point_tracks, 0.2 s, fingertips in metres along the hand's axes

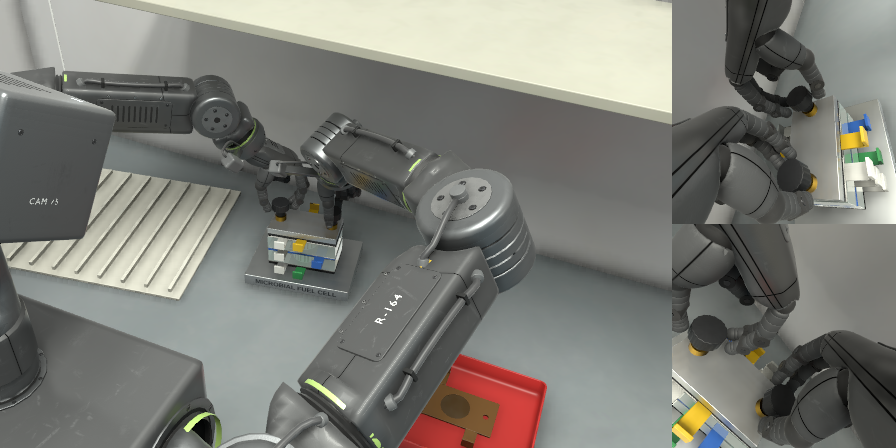R -8 -18 1073, -4 79 61, 13 -60 79, 29, tips 12 18 105, 20 60 105, 4 60 106, -8 34 49, -18 34 44. L -87 -34 1087, -6 78 62, -93 17 -31, 30, tips 15 -18 105, 21 -61 106, 6 -59 105, -8 -34 48, -19 -34 43. Base. Camera 1575, 4 -78 -62
0: (332.6, 144.7, 1.000)
1: (327.9, 220.7, 1.054)
2: (332.1, 202.3, 1.092)
3 thumb: (0.012, 0.018, 0.105)
4 index: (0.020, 0.060, 0.105)
5 middle: (0.004, 0.060, 0.106)
6 ring: (-0.008, 0.034, 0.049)
7 little: (-0.018, 0.034, 0.044)
10: (281.0, 135.8, 1.013)
11: (264.6, 204.0, 1.080)
12: (294.9, 198.9, 1.095)
13 thumb: (0.015, -0.018, 0.105)
14 index: (0.021, -0.061, 0.106)
15 middle: (0.006, -0.059, 0.105)
16 ring: (-0.008, -0.034, 0.048)
17 little: (-0.019, -0.034, 0.043)
base: (0.000, 0.000, 0.000)

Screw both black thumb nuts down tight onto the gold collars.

0: (334.0, 144.7, 1.000)
1: (337.9, 219.9, 1.056)
2: (325.0, 202.2, 1.091)
6 ring: (-0.008, 0.034, 0.050)
7 little: (-0.018, 0.034, 0.046)
10: (279.9, 135.5, 1.013)
11: (269.6, 208.7, 1.071)
12: (290.4, 194.7, 1.102)
13 thumb: (0.014, -0.019, 0.105)
14 index: (0.020, -0.060, 0.106)
15 middle: (0.006, -0.060, 0.105)
16 ring: (-0.008, -0.034, 0.052)
17 little: (-0.018, -0.033, 0.047)
